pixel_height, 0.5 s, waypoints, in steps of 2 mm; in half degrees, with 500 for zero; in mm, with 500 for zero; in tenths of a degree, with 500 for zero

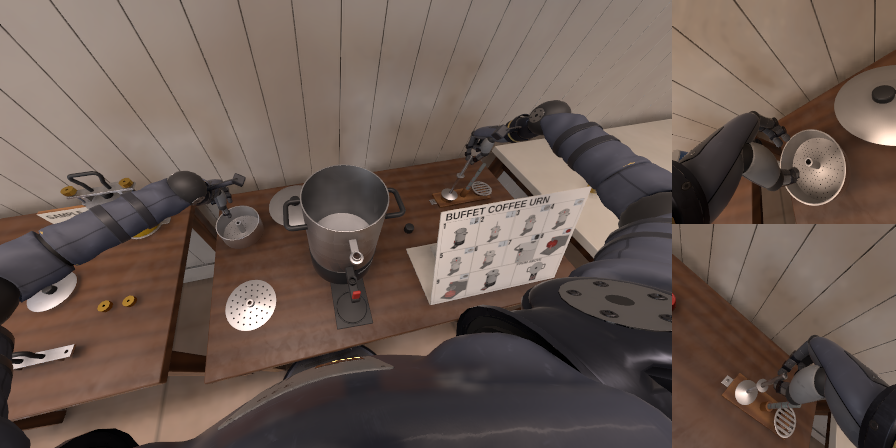R 439 484 586, 0 100 0, -33 -1 94, 0, tips 15 37 124, 16 57 125, 7 44 66, -9 40 58, -21 40 53. L -338 547 436, 0 100 0, 33 0 -94, 42, tips 15 -18 125, 24 -76 125, 6 -75 125, -10 -41 66, -21 -39 60. Base. Camera 1429, 0 83 56, 100 0 0

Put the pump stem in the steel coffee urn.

R473141512499491500500t500510497i501492497m500500497r499501498l500500499 L226206441500500500499t500500500i500500500m500500500r500500500l500500499
